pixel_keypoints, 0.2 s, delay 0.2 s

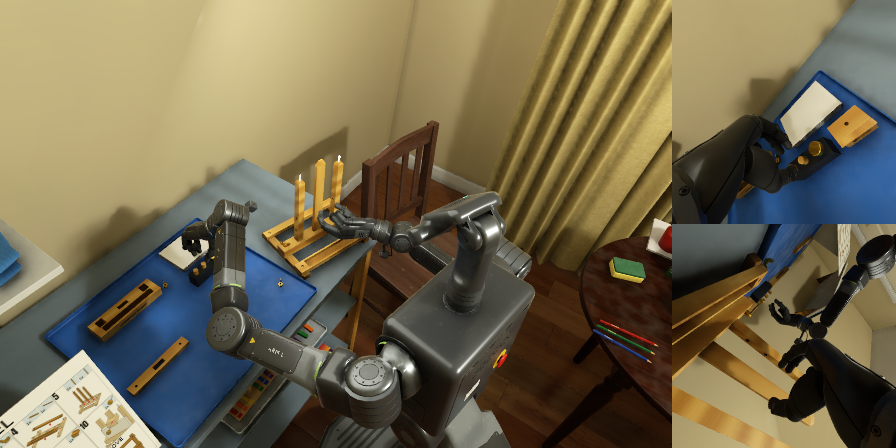R -17 -35 1384, -64 -65 41, -75 44 -49, 46, tips 15 16 124, 23 77 125, 7 77 125, -10 40 66, -22 40 59. L -375 84 1335, -20 80 56, 82 45 -35, 24, tips 15 -27 124, 24 -66 125, 6 -66 125, -10 -40 66, -21 -39 60. Base. Camera 1137, 7 -69 -72

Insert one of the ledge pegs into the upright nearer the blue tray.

R520521500501474498485487502t500500500i500499500m500500500r500500500l500500499 L369504519374561518361550517t500500500i500499500m500500500r500500500l500500500
